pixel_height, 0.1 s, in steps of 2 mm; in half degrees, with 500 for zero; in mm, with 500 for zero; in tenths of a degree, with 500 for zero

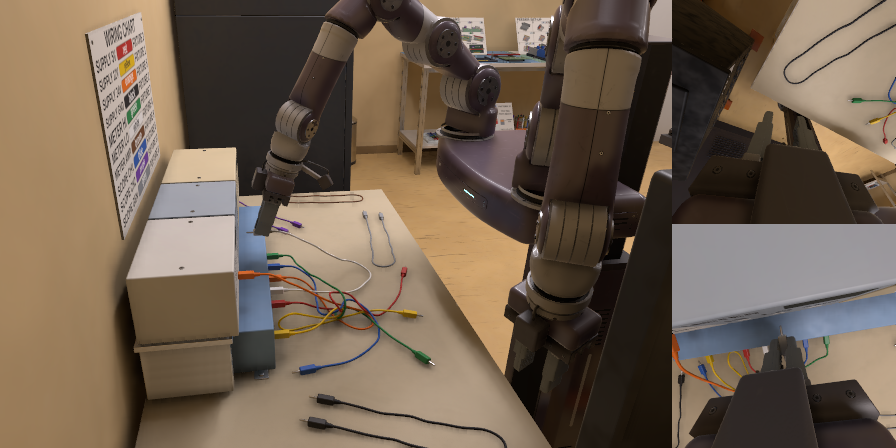R -140 459 954, -32 95 -5, -16 0 99, 11. L 266 458 539, 7 98 19, -55 -12 82, 32. Base. Camera 1415, 1 43 90, 100 -1 0

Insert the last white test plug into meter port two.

R261226478500500500489 L536368478500500500500 B500500500
